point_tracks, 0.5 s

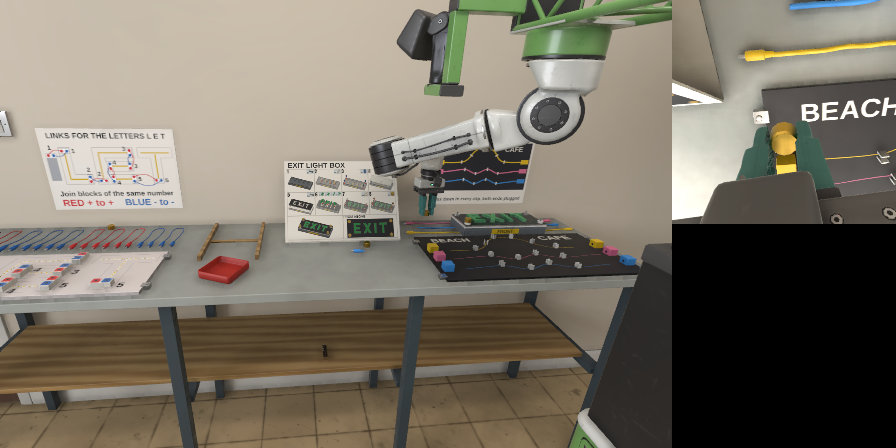R 325 -46 1312, -2 93 36, 98 -6 20, 24. Base. Camera 537, 2 -93 -36
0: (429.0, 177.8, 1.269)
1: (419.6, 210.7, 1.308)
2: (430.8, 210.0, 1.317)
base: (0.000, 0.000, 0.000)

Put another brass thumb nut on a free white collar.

0: (429.2, 177.7, 1.269)
1: (422.7, 210.4, 1.310)
2: (428.0, 210.1, 1.314)
base: (0.018, -0.115, 0.000)
